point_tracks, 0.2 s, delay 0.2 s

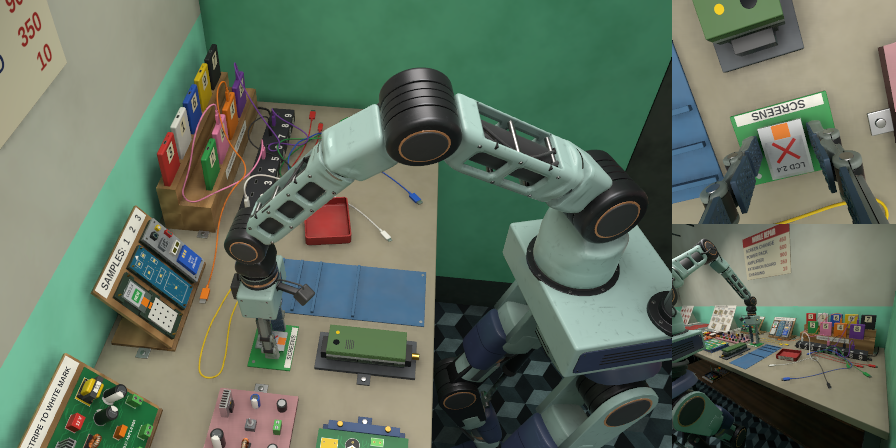R -114 207 1220, 7 68 73, -14 73 -66, 49. Base. Camera 1044, 0 -71 -71
0: (264.2, 296.5, 1.132)
1: (277.3, 319.6, 1.242)
2: (269.8, 351.2, 1.197)
base: (0.000, 0.000, 0.000)

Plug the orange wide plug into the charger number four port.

0: (263.7, 291.5, 1.124)
1: (277.5, 314.4, 1.236)
2: (268.7, 347.9, 1.187)
